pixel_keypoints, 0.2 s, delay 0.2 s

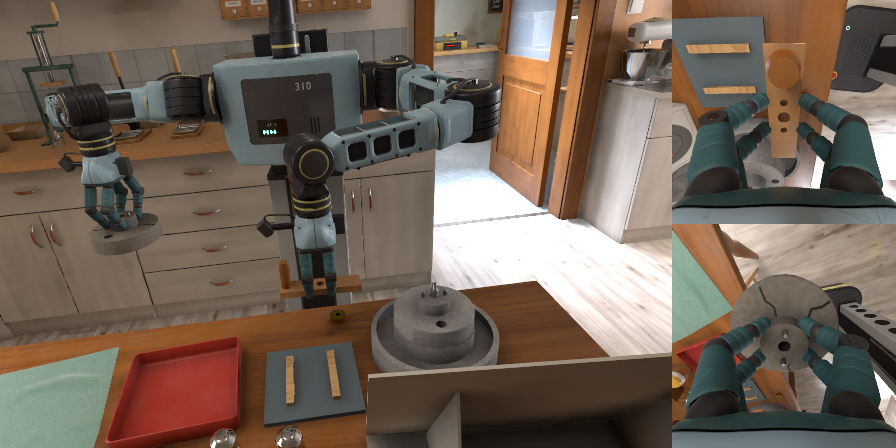R -425 -11 845, 7 90 43, 18 -44 88, 26, tips 19 -20 130, 19 22 131, -19 25 131, -19 -24 131. L -28 100 739, 6 90 42, -8 -42 90, 28, tips 19 22 130, 19 -22 130, -19 -22 131, -19 22 130. Base. Camera 1288, -7 -90 -43

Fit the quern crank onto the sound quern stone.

R267400499280492507290483491t499523491i504460478m504459476r503543473 L556450417555546416559562431t500487496i500522492m500523491r500478492 B500500500
